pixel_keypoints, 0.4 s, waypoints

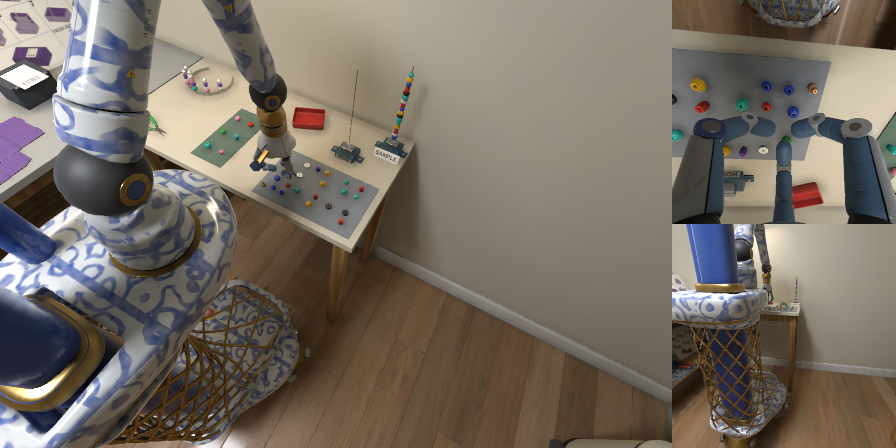R -147 -145 856, -5 48 88, -58 -73 36, 20, tips 0 -19 133, 15 9 132, -15 9 132. Base. Camera 1479, 6 -54 -84

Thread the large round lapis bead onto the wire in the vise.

R436368519445427508438410515t500501500i501501500m499501500 B500500500
